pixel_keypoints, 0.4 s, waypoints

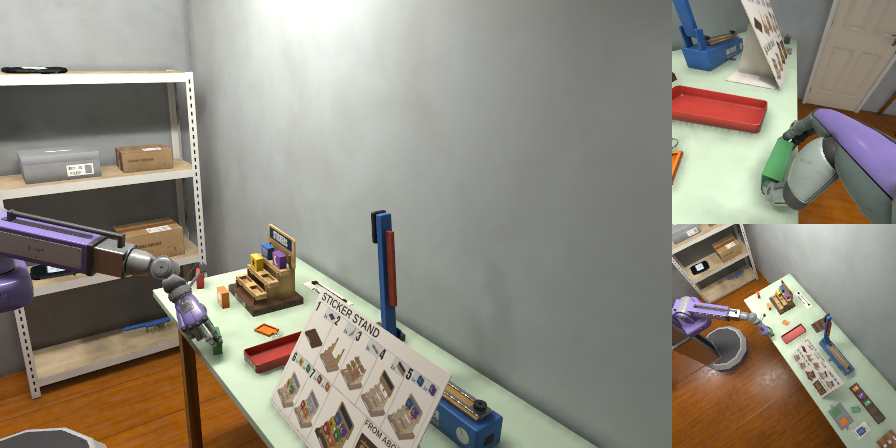R -335 309 1427, 43 79 44, 36 30 -88, 50, tips 15 13 123, 24 78 123, 7 78 123, -8 30 73, -16 31 63. Base. Camera 797, 1 -95 -31

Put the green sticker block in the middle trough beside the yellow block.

R366582524387622519390636528t502530492i498481497m499483495r500498494l500499496 B500499500
